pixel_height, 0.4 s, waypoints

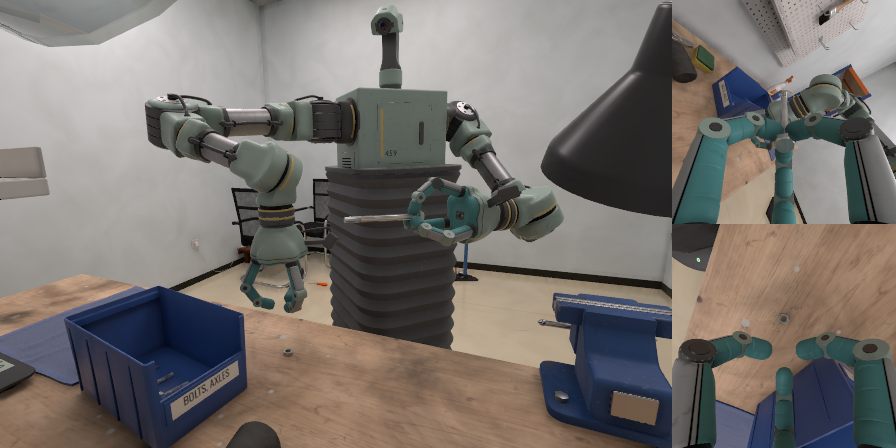R -101 260 557, 0 100 1, -38 1 -93, 27, tips 0 -21 133, 19 11 132, -18 11 133. L 112 100 525, -97 -3 -25, 3 -100 1, 4, tips 0 11 132, 9 -5 132, -8 -5 132. Camera 354, -1 20 98, 100 3 0

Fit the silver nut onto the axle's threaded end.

R283331045499506500501t500500500i500500500m500500500 L408216254500500500502t500484487i480512480m521513480
